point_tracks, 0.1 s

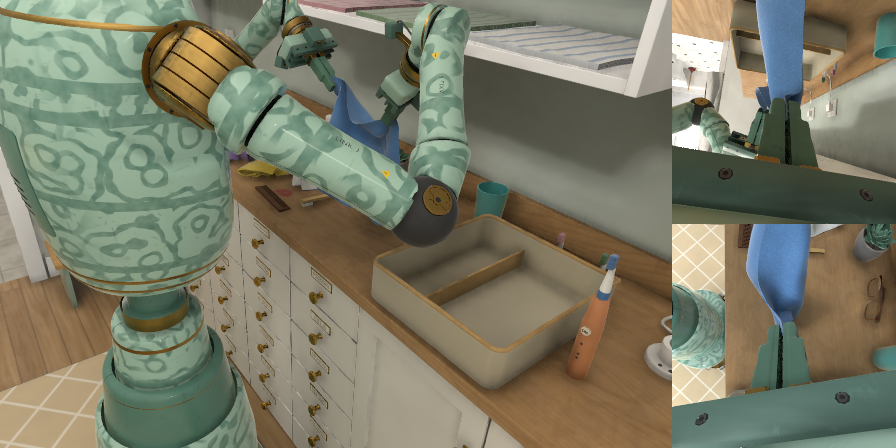R 99 -196 953, -28 42 87, 70 -53 48, 2. L -8 -290 1077, 52 83 -19, 77 -36 53, 2. Base. Camera 600, 3 -87 -49
0: (415.8, 72.3, 0.849)
1: (385.0, 118.6, 0.948)
2: (392.8, 113.6, 0.958)
10: (301.9, 38.4, 1.100)
11: (335.3, 81.6, 1.083)
12: (327.1, 83.9, 1.072)
base: (0.000, 0.000, 0.000)

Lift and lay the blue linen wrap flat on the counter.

0: (417.8, 69.0, 0.846)
1: (386.3, 115.1, 0.945)
2: (394.0, 111.0, 0.954)
10: (301.4, 37.8, 1.101)
11: (334.3, 81.7, 1.086)
12: (325.9, 84.0, 1.074)
